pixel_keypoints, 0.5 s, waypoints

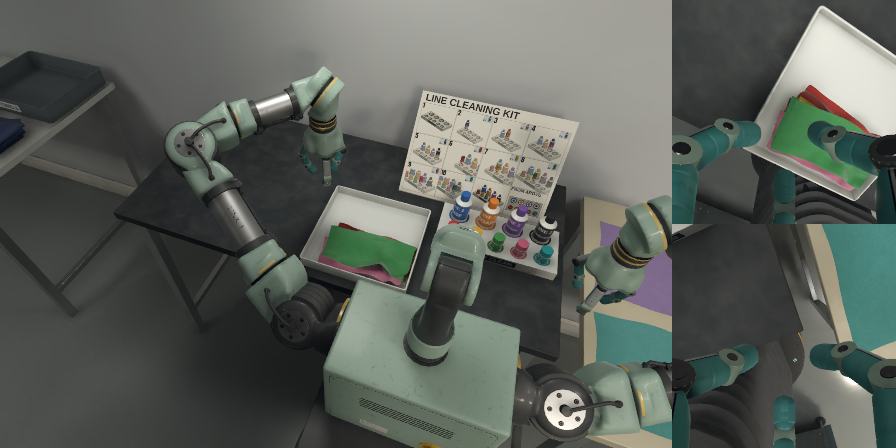R 508 145 858, 2 61 79, 33 75 -58, 46, tips 0 -31 146, 27 15 146, -27 16 147. L -29 -128 1053, -1 59 81, 78 -51 38, 42, tips 0 29 147, 25 -14 146, -25 -14 147. Base. Camera 946, 0 -65 -76

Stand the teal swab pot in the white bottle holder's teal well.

R784567478741593483766639478t500501500i501501500m500500500 L486366500496414499478429502i500500500m501500499 B500499500
